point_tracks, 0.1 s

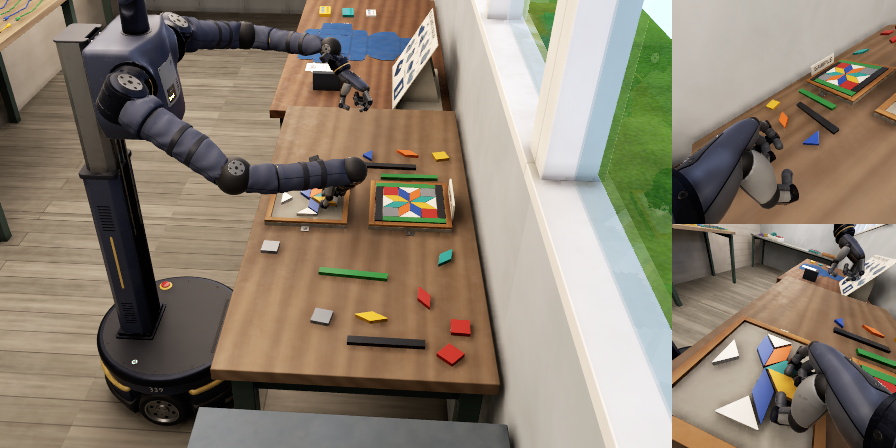R -39 -66 1936, -39 72 57, 6 -60 79, 15, tips 17 25 107, 17 66 108, 6 44 66, -10 42 58, -22 41 53. L 61 -366 2205, -7 96 28, -94 -16 29, 19, tips 17 -23 106, 17 -70 108, 6 -44 74, -10 -40 66, -22 -39 59. Base. Camera 1095, 0 -81 -58
0: (338.0, 168.3, 1.867)
1: (321.1, 203.7, 1.922)
2: (322.0, 196.7, 1.950)
3: (0.017, 0.025, 0.107)
4: (0.017, 0.066, 0.108)
5: (0.006, 0.044, 0.066)
6: (-0.010, 0.042, 0.058)
7: (-0.022, 0.041, 0.053)
10: (356.6, 74.1, 2.171)
11: (347.9, 110.7, 2.210)
12: (359.2, 112.0, 2.199)
13: (0.017, -0.023, 0.106)
14: (0.017, -0.070, 0.108)
15: (0.006, -0.044, 0.074)
16: (-0.010, -0.040, 0.066)
17: (-0.022, -0.039, 0.059)
base: (0.000, 0.000, 0.000)

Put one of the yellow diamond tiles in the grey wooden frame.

0: (337.9, 169.1, 1.869)
1: (321.3, 203.0, 1.930)
2: (321.8, 199.0, 1.946)
3: (0.017, 0.028, 0.106)
4: (0.018, 0.061, 0.106)
10: (356.5, 74.1, 2.171)
11: (347.7, 110.7, 2.210)
12: (359.2, 112.0, 2.199)
13: (0.017, -0.023, 0.107)
17: (-0.021, -0.039, 0.059)
